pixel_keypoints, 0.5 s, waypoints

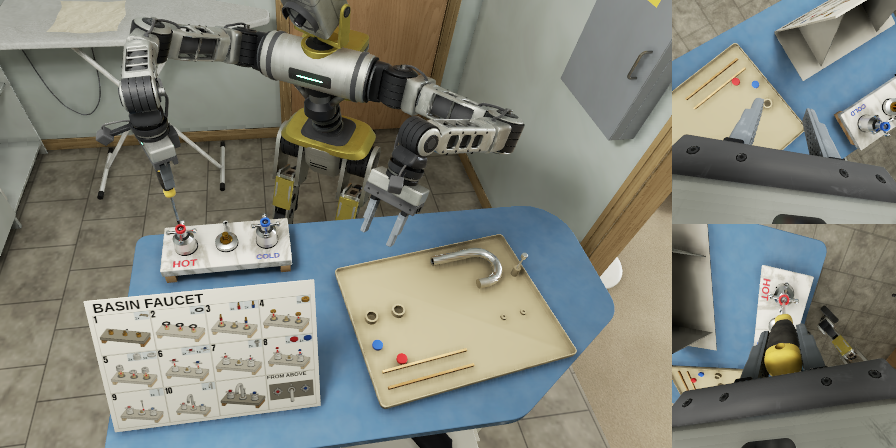R -365 -100 1025, -5 64 76, -55 -66 52, 31. L 86 18 964, -32 86 41, -81 -47 34, 50. Base. Camera 1040, 5 -64 -76

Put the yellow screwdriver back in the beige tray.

R316359494332434497326417493 L564432500 B500500500
